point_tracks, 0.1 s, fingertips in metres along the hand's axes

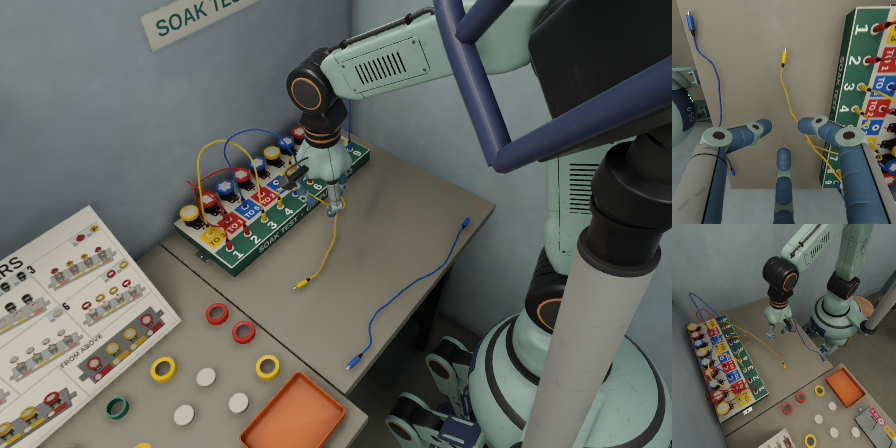R -18 -43 827, 3 66 75, -34 -70 62, 36, tips 0 -25 147, 23 13 147, -23 13 146. Base. Camera 781, -3 -65 -76
0: (322.6, 150.7, 0.737)
1: (330.7, 210.6, 0.810)
2: (320.9, 190.6, 0.845)
3 thumb: (0.000, -0.025, 0.147)
4 index: (0.023, 0.013, 0.147)
5 middle: (-0.023, 0.013, 0.146)
base: (0.000, 0.000, 0.000)

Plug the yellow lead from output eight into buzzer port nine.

0: (320.3, 161.2, 0.738)
1: (325.4, 220.8, 0.811)
2: (320.6, 199.2, 0.847)
5 middle: (-0.024, 0.013, 0.146)
